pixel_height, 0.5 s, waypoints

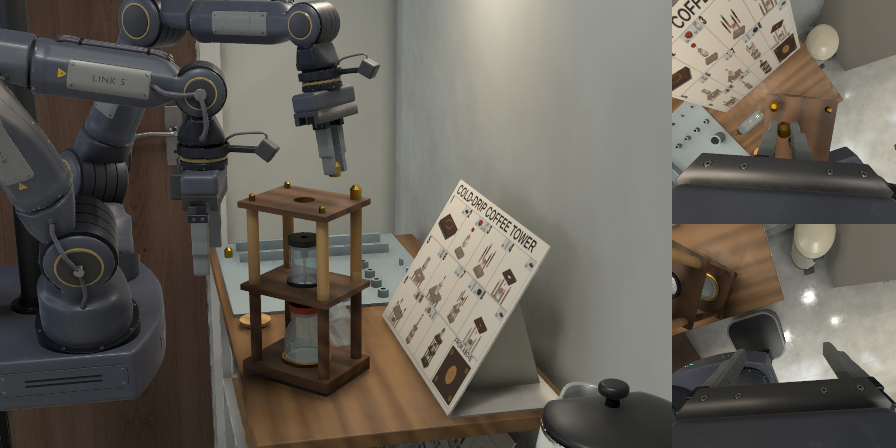R -178 419 1285, 0 100 0, -1 0 -100, 110. L -5 356 1529, 15 98 -10, -55 0 -83, 18. Base. Camera 712, 0 28 96, 100 1 0

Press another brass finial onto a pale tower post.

R207251293 L321178353500500500491 B500500500
